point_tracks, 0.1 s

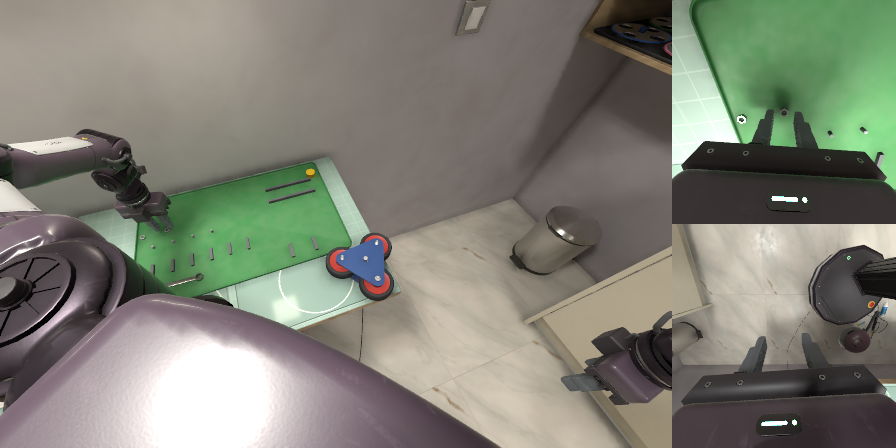R 410 248 439, -1 58 81, -91 34 -25, 50. L -514 6 789, 0 59 81, 99 -11 7, 28. Base. Head 30 54. Camera 1475, 0 -59 -81
0: (655.0, 361.6, 0.341)
1: (597.5, 363.1, 0.448)
2: (569.0, 383.6, 0.430)
10: (137.3, 198.3, 0.691)
11: (170.3, 224.1, 0.790)
12: (153.4, 225.9, 0.787)
base: (0.000, 0.000, 0.000)
head: (0.525, 0.943)

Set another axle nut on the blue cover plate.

0: (655.0, 361.4, 0.342)
1: (597.4, 362.9, 0.448)
2: (568.9, 383.4, 0.430)
10: (140.1, 201.4, 0.701)
11: (172.3, 226.5, 0.800)
12: (155.6, 228.2, 0.797)
head: (0.523, 0.942)
